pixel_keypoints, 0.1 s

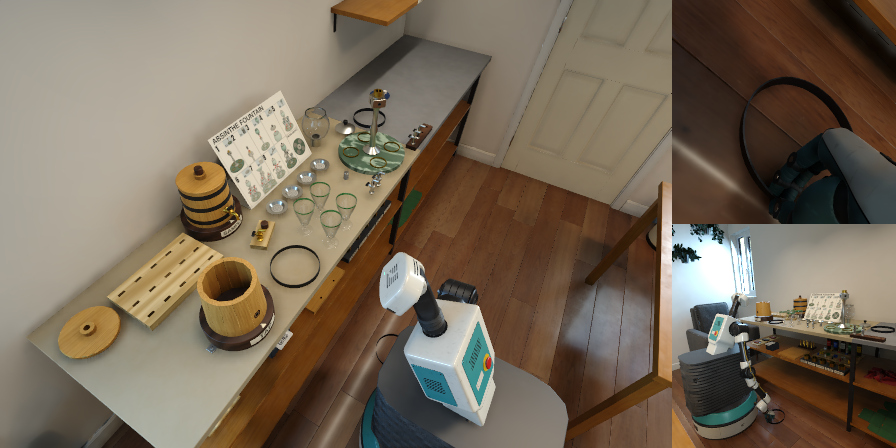R 363 671 1897, 12 73 67, -88 -24 42, 0, tips 15 40 123, 23 51 124, 6 51 124, -10 40 60, -21 40 55. Base. Camera 1857, 3 -67 -74

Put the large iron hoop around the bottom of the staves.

R572678497573699497569697497t508546467i495477486m498476483r500500498l500500499 B500500500
